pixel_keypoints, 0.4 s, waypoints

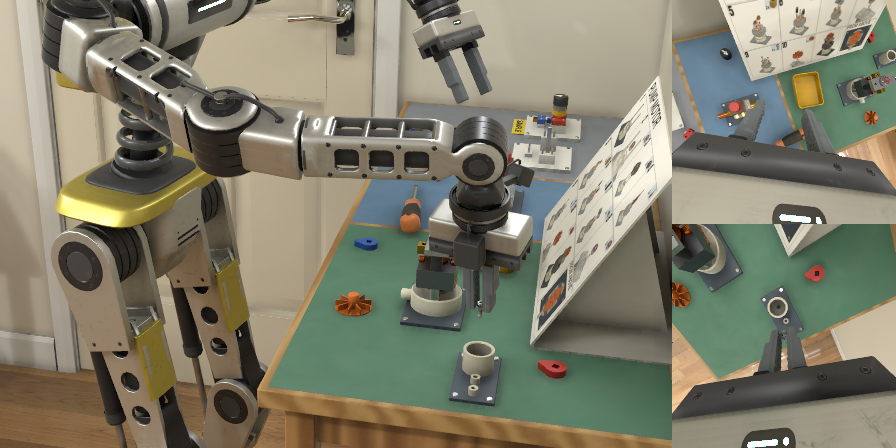R 175 90 1309, 9 81 57, 89 20 -42, 9. L 216 -212 1717, 39 92 2, -68 30 -67, 52. Base. Camera 753, 1 -91 -42

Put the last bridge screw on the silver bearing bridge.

R619374589611489583625492588 L605195500621306500648291500 B500500500
